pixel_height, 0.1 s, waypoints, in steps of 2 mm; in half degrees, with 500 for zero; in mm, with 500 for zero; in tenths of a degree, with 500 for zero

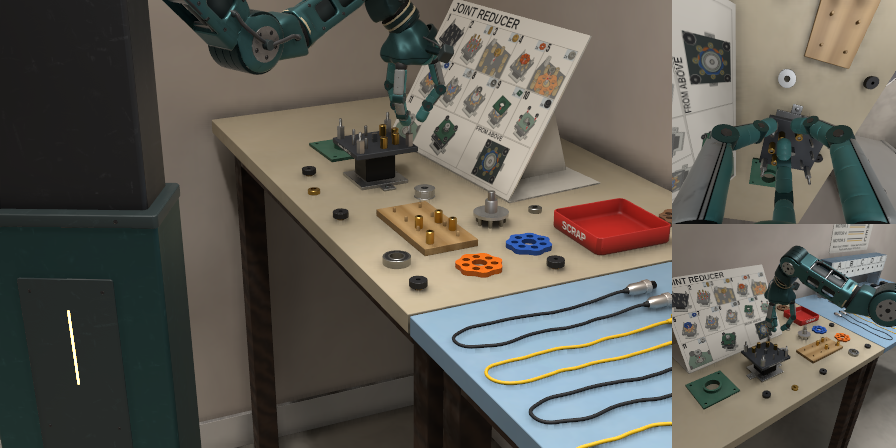R 112 492 1693, 0 100 1, -99 0 -10, 20, tips 0 -18 152, 16 9 153, -16 9 153. Base. Camera 1477, -1 38 93, 100 3 0

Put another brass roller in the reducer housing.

R423133486499506499499t500500500i500500500m502499500 B500500500
